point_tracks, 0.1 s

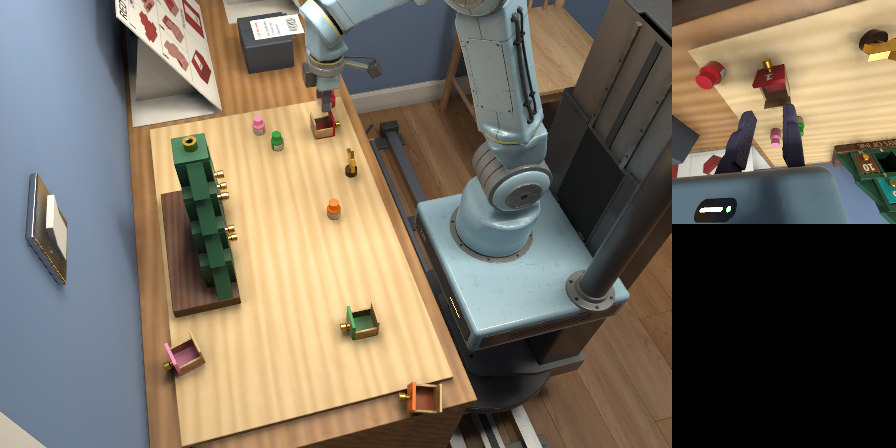R -21 -237 1164, -4 62 79, 26 77 -59, 32. Camera 1678, 0 -61 -79
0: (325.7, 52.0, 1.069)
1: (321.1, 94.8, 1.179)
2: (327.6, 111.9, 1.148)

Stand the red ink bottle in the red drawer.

0: (330.8, 35.7, 1.089)
1: (323.2, 80.6, 1.196)
2: (329.1, 95.4, 1.168)
